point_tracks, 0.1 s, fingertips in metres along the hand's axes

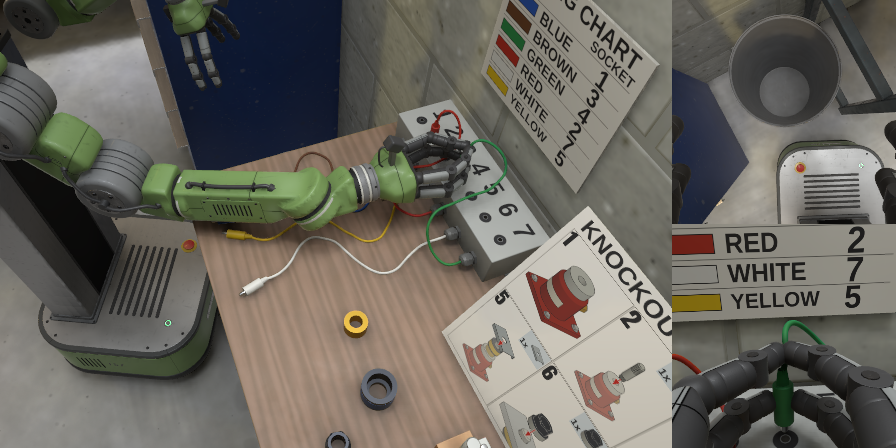R 198 -107 874, 95 -28 16, 32 79 -52, 0, tips 18 -5 146, 18 5 147, -18 11 146, -18 -13 146. L -244 -346 1153, 32 56 76, -14 82 -55, 126, tips 18 74 147, 18 -74 147, -18 -74 147, -18 74 147. Camera 777, 2 -56 -83
0: (389.9, 175.3, 0.854)
1: (457.8, 150.7, 0.879)
2: (463.3, 160.0, 0.869)
3 thumb: (0.018, -0.005, 0.146)
4 index: (0.018, 0.005, 0.147)
5 middle: (-0.018, 0.011, 0.146)
6 ring: (-0.018, -0.013, 0.146)
10: (187.6, 7.6, 1.062)
11: (208.3, 81.1, 1.113)
12: (226.6, 34.7, 1.193)
13 thumb: (0.018, 0.074, 0.147)
14 index: (0.018, -0.074, 0.147)
15 middle: (-0.018, -0.074, 0.147)
16 ring: (-0.018, 0.074, 0.147)

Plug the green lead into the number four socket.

0: (389.7, 175.4, 0.854)
1: (457.6, 150.9, 0.879)
2: (463.2, 160.1, 0.868)
3 thumb: (0.018, 0.020, 0.131)
4 index: (0.018, -0.031, 0.121)
5 middle: (-0.018, -0.022, 0.125)
6 ring: (-0.018, 0.021, 0.126)
10: (187.7, 7.6, 1.062)
11: (208.3, 81.1, 1.113)
12: (226.7, 34.8, 1.193)
